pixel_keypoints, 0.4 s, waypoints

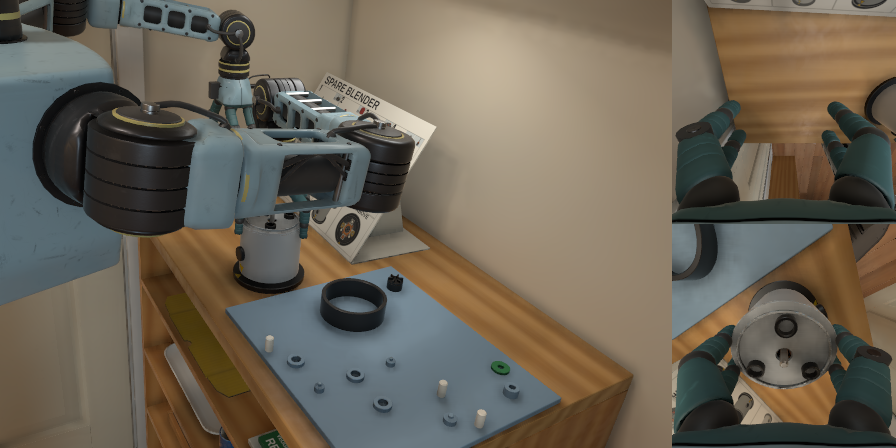R -111 0 1055, -10 89 44, -99 -7 -10, 92, tips 19 -54 131, 19 54 132, -19 55 132, -19 -54 132. L -213 -169 1245, -10 90 43, 52 42 -75, 91, tips 18 53 131, 19 -54 131, -19 -53 131, -19 53 131. Base. Camera 577, 10 -89 -44

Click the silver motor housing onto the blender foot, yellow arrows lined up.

R440415507462513505407508507t498535499i503447492m503447493r503552493 L397289500406390498384362502i500500500m500500500r500500500 B500500501
